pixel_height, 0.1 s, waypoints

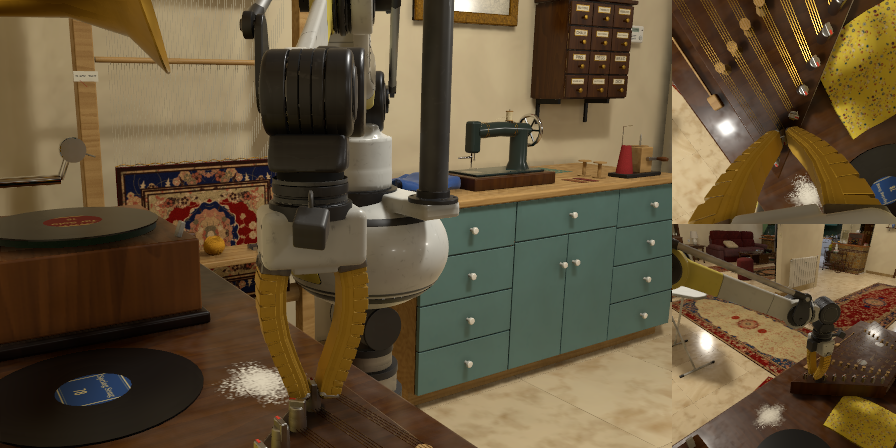R -21 263 542, 0 100 0, -97 0 -23, 6. Camera 343, 0 20 98, 100 0 0

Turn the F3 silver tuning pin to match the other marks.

R312390079500501500494
